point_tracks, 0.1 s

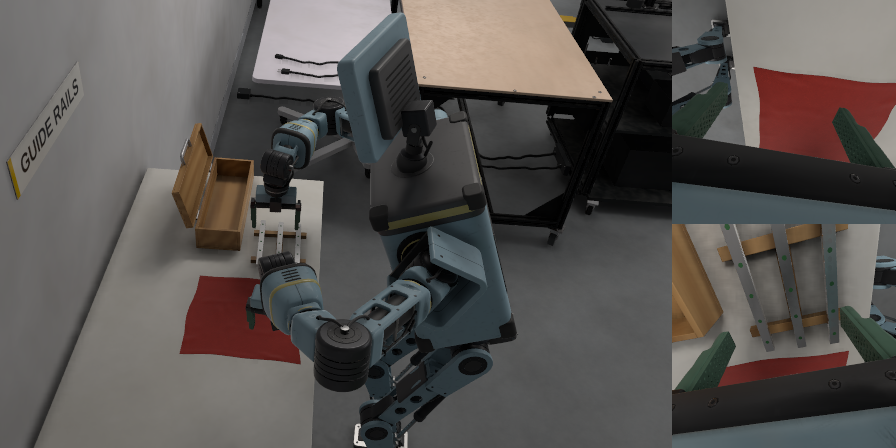R -174 0 1902, -8 77 63, 100 5 7, 110. L -135 241 1534, -6 69 72, -98 -17 8, 110. Base. Camera 1331, 8 -77 -63
0: (275.4, 189.5, 1.826)
1: (251.7, 222.0, 1.898)
2: (297.1, 224.2, 1.906)
10: (276.5, 295.2, 1.447)
11: (249.3, 321.9, 1.539)
12: (304.0, 332.2, 1.528)
base: (0.000, 0.000, 0.000)

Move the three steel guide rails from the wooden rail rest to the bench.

0: (275.4, 189.4, 1.826)
1: (251.7, 222.0, 1.898)
2: (297.1, 224.1, 1.906)
10: (277.2, 310.7, 1.448)
11: (249.4, 338.7, 1.535)
12: (305.2, 344.2, 1.534)
